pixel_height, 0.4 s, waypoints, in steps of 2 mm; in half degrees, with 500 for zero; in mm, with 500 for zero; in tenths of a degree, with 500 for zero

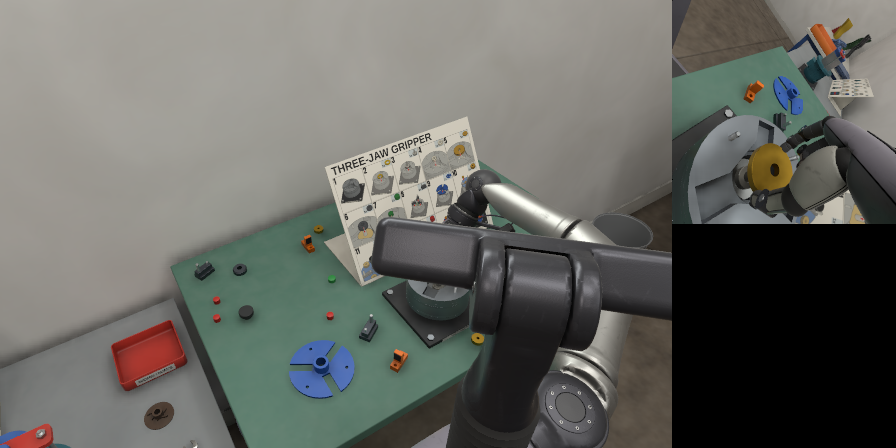R 183 755 734, -2 100 3, -87 0 -50, 34, tips 12 7 105, 12 70 105, 5 38 53, -8 36 47. Base. Camera 1721, -3 64 77, 100 5 0

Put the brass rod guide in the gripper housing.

R440270482500500500485t501515498i501485499m500500501r500500501 B500500500
